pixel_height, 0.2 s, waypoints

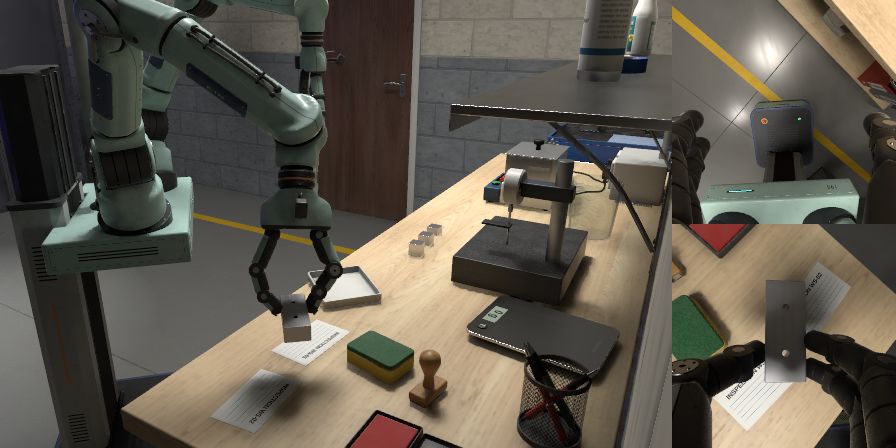R -69 413 772, -2 92 -40, -99 -7 -10, 34, tips 0 -28 175, 15 29 177, -15 29 177. L -62 237 1497, 0 100 0, 23 0 -97, 152, tips 0 92 177, 15 -91 178, -15 -91 178. Camera 524, 0 35 94, 100 1 0

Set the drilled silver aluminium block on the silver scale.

R323299108500481499485t500522492i500482495m500482495 L313114288
